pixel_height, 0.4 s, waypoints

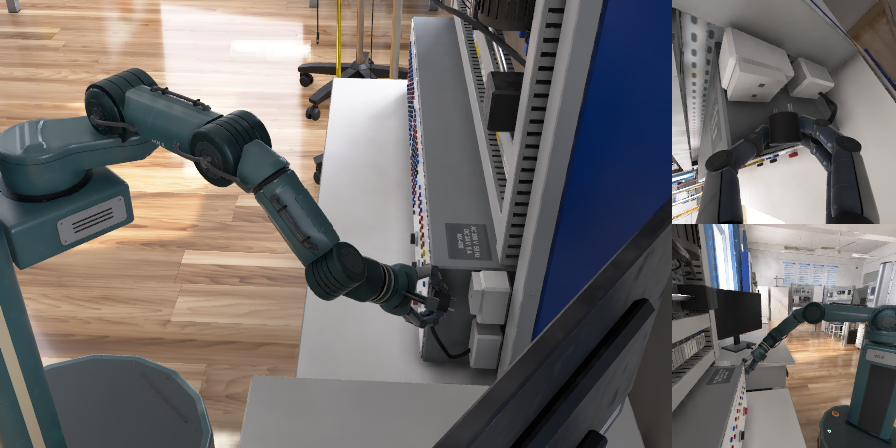R 167 816 933, 71 58 40, -29 76 -58, 23, tips 0 -19 121, 10 19 123, -10 18 123. Camera 987, 1 58 81, 100 -1 0

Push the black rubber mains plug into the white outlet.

R437291187474476494485t500534479i500472487m500471486
